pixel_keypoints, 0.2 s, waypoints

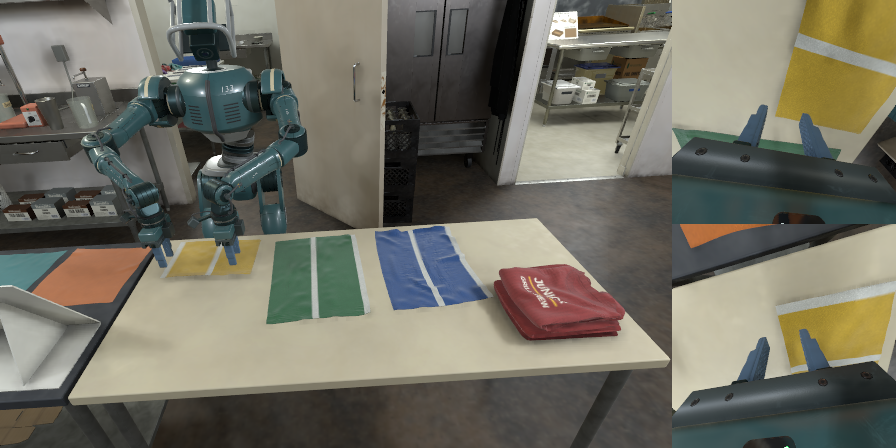R -502 101 1111, 5 85 52, -3 -52 85, 43. L -298 92 1105, 6 84 54, -3 -54 84, 45. Base. Camera 1524, -5 -85 -53

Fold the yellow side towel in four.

R322490515329552511340532516 L387494494400534498392557492 B501500500
